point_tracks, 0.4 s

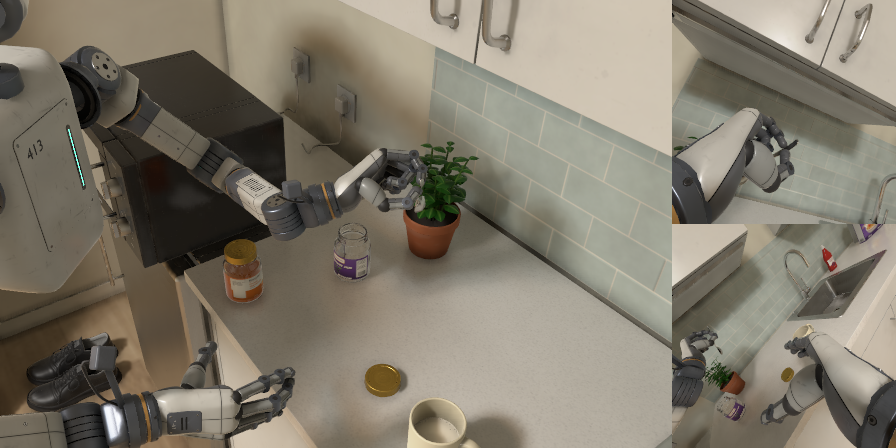R -117 185 866, 41 -36 83, 91 26 -34, 96, tips 15 -12 123, 21 106 124, 4 107 125, -12 107 122, -28 105 102. L 135 -55 972, 94 29 -20, -33 92 -21, 0, tips 18 -36 106, 19 -54 108, 6 -45 64, -10 -42 57, -22 -42 52. Camera 857, 0 -80 -60
0: (192.9, 417.1, 0.766)
1: (210.1, 347.9, 0.885)
2: (285.1, 376.7, 0.846)
3: (0.015, -0.012, 0.123)
4: (0.021, 0.106, 0.124)
5: (0.004, 0.107, 0.125)
6: (-0.012, 0.107, 0.122)
7: (-0.028, 0.105, 0.102)
10: (349.9, 164.2, 0.995)
11: (423.4, 192.4, 0.970)
12: (427.4, 180.3, 0.974)
13: (0.018, -0.036, 0.106)
14: (0.019, -0.054, 0.108)
15: (0.006, -0.045, 0.064)
16: (-0.010, -0.042, 0.057)
17: (-0.022, -0.042, 0.052)

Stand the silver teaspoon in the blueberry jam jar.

0: (193.1, 417.1, 0.766)
1: (210.3, 347.9, 0.886)
2: (285.2, 376.8, 0.846)
3: (0.015, -0.013, 0.123)
4: (0.021, 0.107, 0.123)
10: (318.5, 179.0, 1.023)
11: (395.3, 181.6, 1.017)
12: (394.4, 170.7, 1.026)
13: (0.018, -0.039, 0.105)
14: (0.020, -0.050, 0.105)
17: (-0.021, -0.041, 0.052)
